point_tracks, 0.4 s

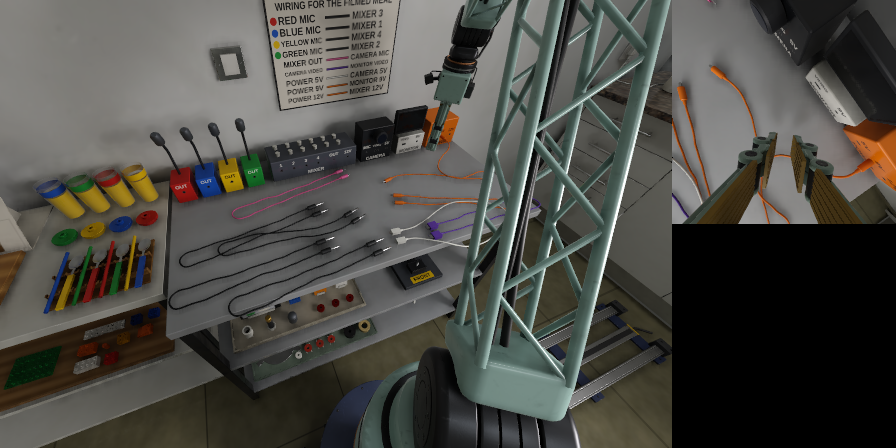R 345 -293 953, -3 66 75, 40 -68 61, 24. Base. Head -22 47. Camera 607, 0 -68 -74
0: (443.3, 107.7, 0.863)
1: (430.8, 143.8, 0.939)
2: (433.0, 137.7, 0.967)
base: (0.000, 0.000, 0.000)
head: (-0.382, 0.828)

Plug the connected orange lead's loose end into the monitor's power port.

0: (430.5, 111.5, 0.844)
1: (420.5, 148.7, 0.917)
2: (419.1, 141.9, 0.947)
